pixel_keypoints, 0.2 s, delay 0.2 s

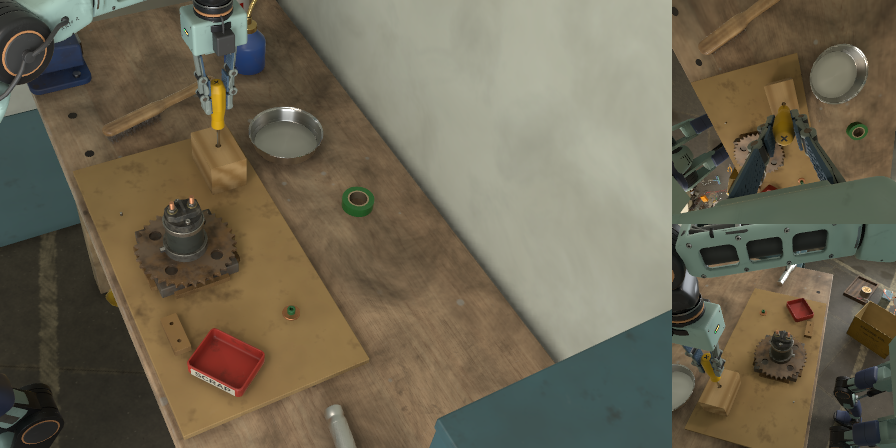R -211 -222 1394, -8 66 74, 87 -31 37, 26. Camera 1125, 8 -65 -76

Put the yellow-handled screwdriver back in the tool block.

R379247514376331517387326510
